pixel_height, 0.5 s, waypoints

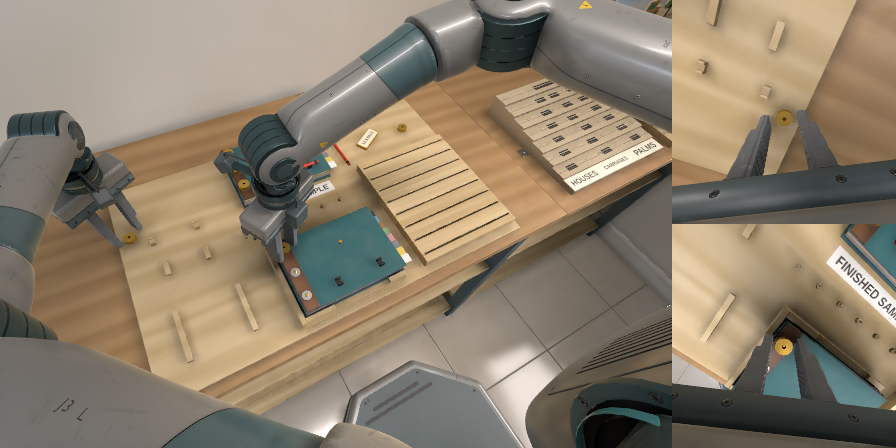R -61 614 333, 0 100 0, 53 0 85, 31. L -381 655 379, 0 100 0, -53 0 -85, 38. Base. Camera 695, 5 84 53, 100 -6 0

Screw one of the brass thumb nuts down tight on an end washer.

R283246082501421500483 L124231040 B500500500
